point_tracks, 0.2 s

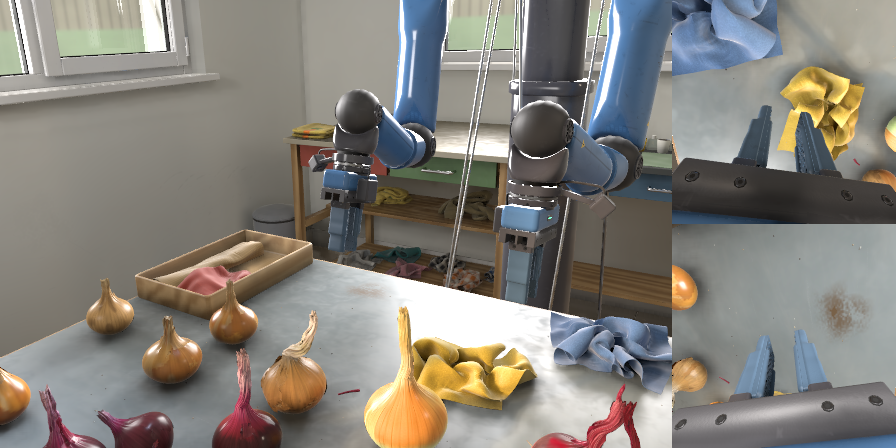R 12 34 999, -12 99 10, 58 -2 82, 24. L 260 93 818, -5 98 20, -60 13 -79, 28. Base. Camera 452, -3 -95 -31
0: (350.3, 172.6, 0.986)
1: (334.5, 243.3, 0.981)
2: (349.3, 242.1, 1.017)
10: (531.0, 205.0, 0.794)
11: (514.7, 293.4, 0.799)
12: (526.7, 285.8, 0.837)
base: (0.000, 0.000, 0.000)

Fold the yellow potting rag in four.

0: (364.7, 176.5, 0.957)
1: (350.6, 249.8, 0.955)
2: (365.4, 247.2, 0.991)
10: (536.8, 207.4, 0.791)
11: (520.5, 296.2, 0.796)
12: (532.2, 288.4, 0.834)
